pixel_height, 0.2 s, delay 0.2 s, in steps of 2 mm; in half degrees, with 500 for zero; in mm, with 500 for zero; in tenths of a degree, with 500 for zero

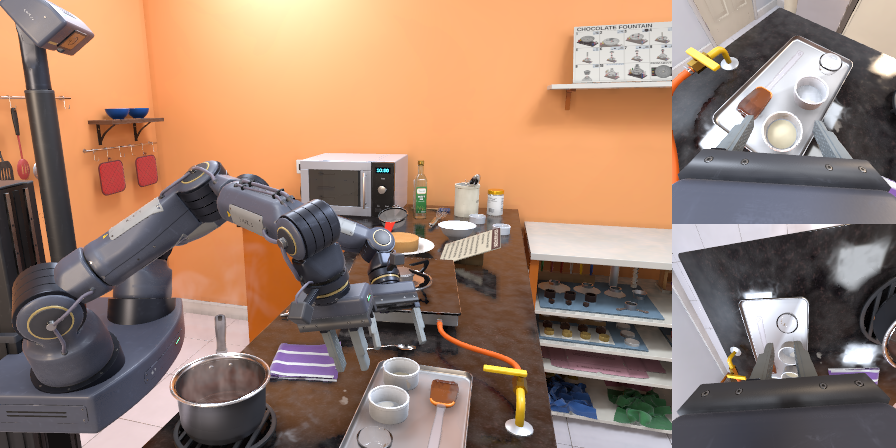R 19 382 681, 26 96 10, -93 22 31, 28. L 124 475 928, 16 70 -69, -98 1 -21, 86. Base. Camera 1430, 0 24 97, 100 1 0

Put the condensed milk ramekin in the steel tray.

R351360524 L397307512500500500500 B500500500
